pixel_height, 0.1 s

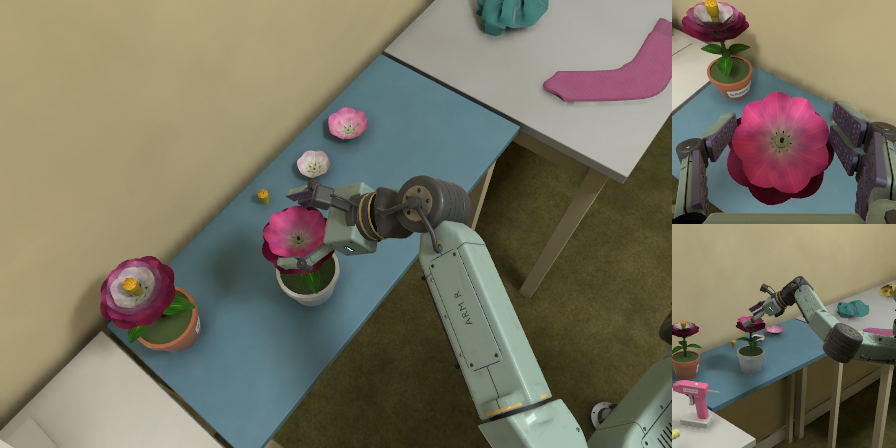R -118 720 388, -78 58 21, 19 -10 98, 94. Base. Camera 942, -7 87 48, 100 8 0

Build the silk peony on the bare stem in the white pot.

R294232213500500500514 B500500500
